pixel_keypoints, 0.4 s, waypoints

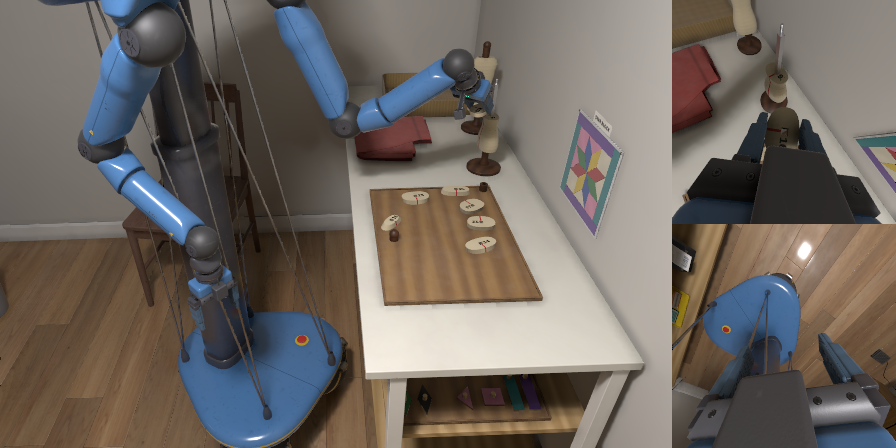R -298 223 1336, 3 81 58, -70 43 -57, 94. L 401 -331 1481, 46 25 85, 77 35 -53, 46. Base. Camera 1683, -3 -81 -58

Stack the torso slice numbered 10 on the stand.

R374577500400613500362649500 L656261512661290529640289513 B500500500
